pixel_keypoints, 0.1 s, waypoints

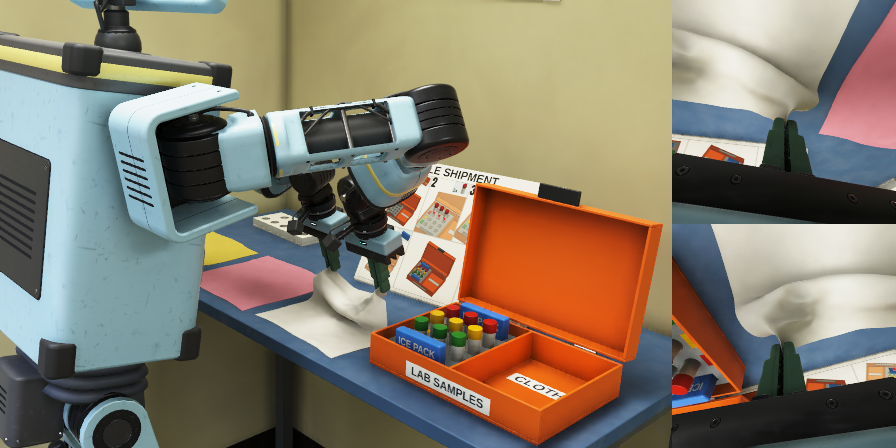R 89 117 1539, 20 87 46, -66 -23 71, 2. L -6 82 1653, 19 87 46, -65 -23 72, 3. Base. Camera 636, 2 -96 -28

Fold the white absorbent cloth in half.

R532512495547591500541587497 L480484498490556500499562497 B500500500
